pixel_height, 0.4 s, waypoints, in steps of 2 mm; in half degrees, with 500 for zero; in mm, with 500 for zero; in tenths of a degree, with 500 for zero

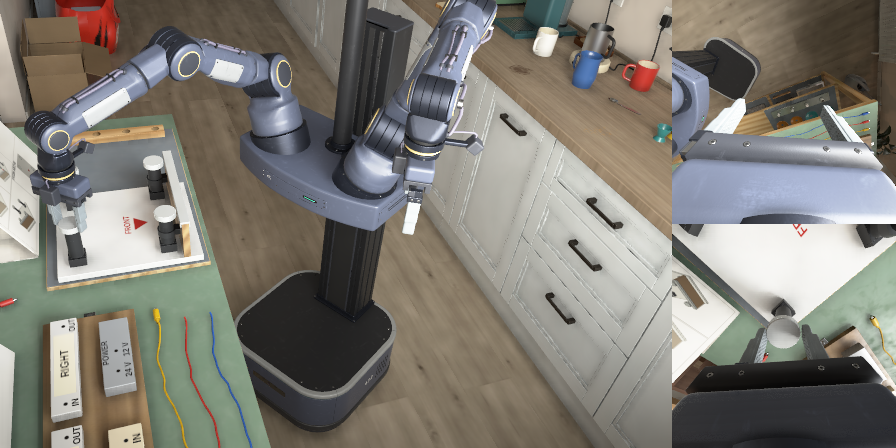R -494 896 1046, 0 100 0, 95 0 -32, 50. L 199 683 908, 0 100 0, -13 0 -99, 110. Base. Camera 1879, 6 63 78, 100 -9 0

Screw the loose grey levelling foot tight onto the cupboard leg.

R069221492500502500511 L409206598500501500500 B500500500
